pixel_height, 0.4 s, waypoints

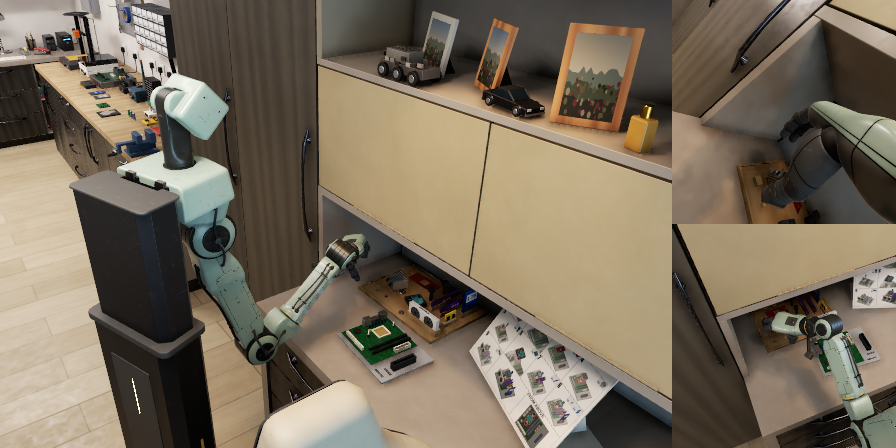R 78 994 1578, 30 88 37, 9 -41 91, 88, tips 20 2 149, 30 107 150, 8 110 150, -13 48 80. Base. Camera 1148, 0 47 88, 100 -1 0

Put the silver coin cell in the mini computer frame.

R384272121488484495484t500509500i500494500m500491500r500500500 B500500500
